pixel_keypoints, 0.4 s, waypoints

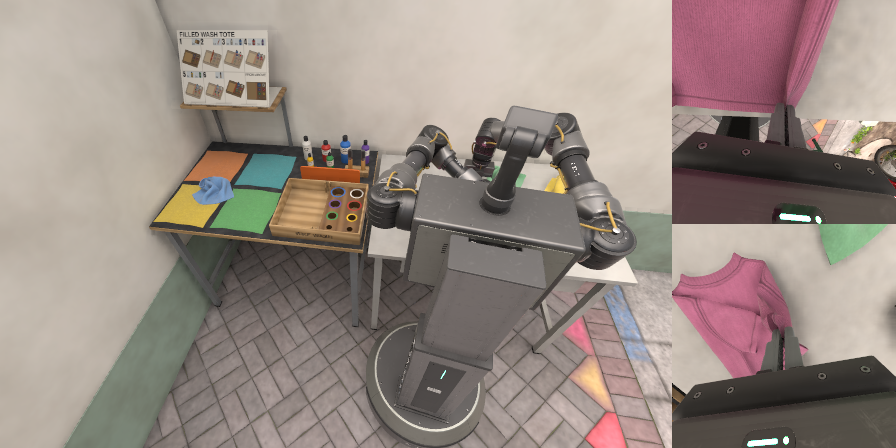R 588 -164 1396, 6 67 74, 96 15 -21, 5. L 521 101 1254, 27 67 69, 94 -3 -35, 2. Base. Camera 1855, -6 -67 -74

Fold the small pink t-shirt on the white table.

R640407499628440500637441498 L631507500633537501631537498 B500500500
